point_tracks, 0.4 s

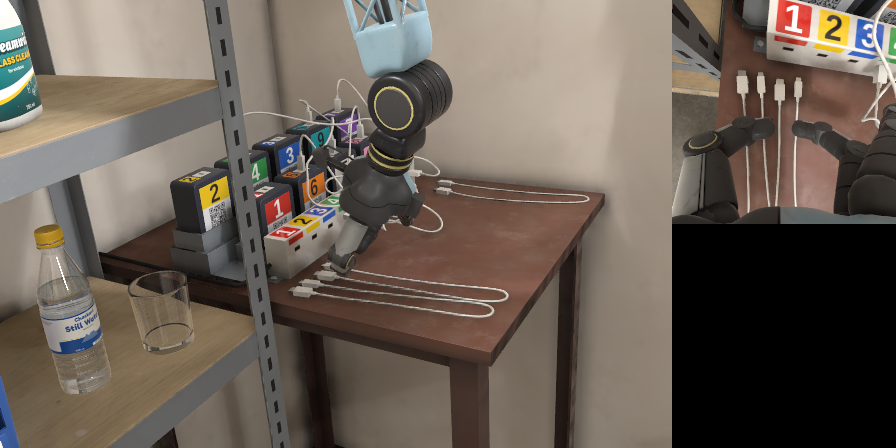R 26 48 1054, -24 73 64, 47 -49 74, 19, tips 0 -23 158, 30 125 157, 0 20 160, -30 125 157. Base. Camera 484, -9 -92 -37
0: (374.7, 193.7, 0.978)
1: (346.6, 262.2, 1.040)
2: (358.6, 248.4, 1.069)
3: (0.000, -0.023, 0.158)
4: (0.030, 0.125, 0.157)
5: (0.000, 0.020, 0.160)
6: (-0.030, 0.125, 0.157)
base: (0.000, 0.000, 0.000)

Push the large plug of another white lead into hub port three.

0: (355.9, 211.5, 1.002)
1: (329.0, 277.9, 1.063)
2: (340.5, 263.7, 1.093)
